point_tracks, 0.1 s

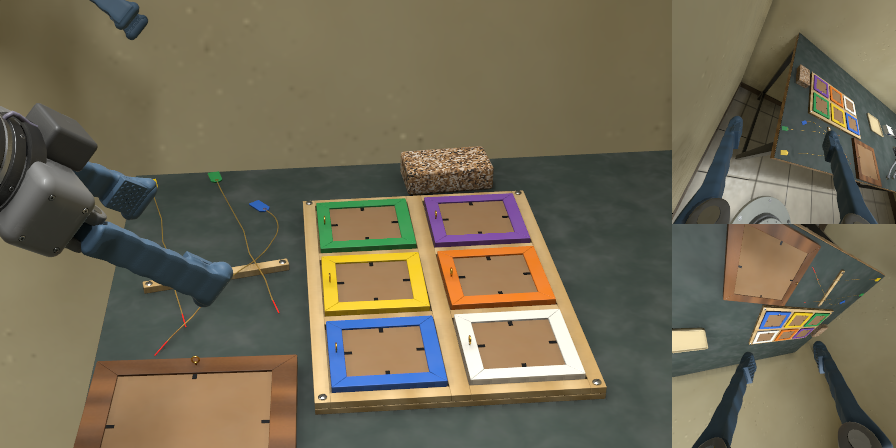R -120 10 797, 53 27 80, -58 -57 58, 90. L -246 -244 1337, 78 62 13, 10 8 -99, 124. Camera 1413, -3 -87 -49
0: (41.3, 186.4, 0.701)
1: (206.8, 283.2, 0.765)
2: (129.9, 193.7, 0.829)
10: (47.4, -46.4, 1.322)
11: (123.0, 12.5, 1.265)
12: (133.6, 24.6, 1.408)

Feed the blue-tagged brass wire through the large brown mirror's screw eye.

0: (48.4, 183.3, 0.723)
1: (194.6, 288.0, 0.790)
2: (145.4, 189.0, 0.846)
10: (47.4, -46.5, 1.322)
11: (123.0, 12.4, 1.265)
12: (133.5, 24.5, 1.408)
